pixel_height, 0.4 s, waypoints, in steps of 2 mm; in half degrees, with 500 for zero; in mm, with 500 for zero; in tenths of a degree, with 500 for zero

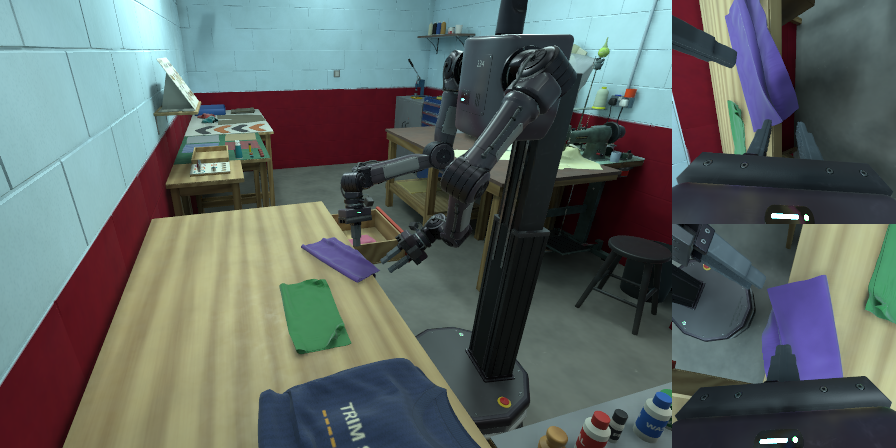R 71 601 1139, 7 95 -30, -81 -13 -57, 0. L 173 645 1066, -78 62 -11, 61 79 9, 35. Base. Camera 1463, 0 42 91, 100 0 0

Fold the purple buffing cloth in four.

R356242431500500500504 L380268401500500500510 B500500500
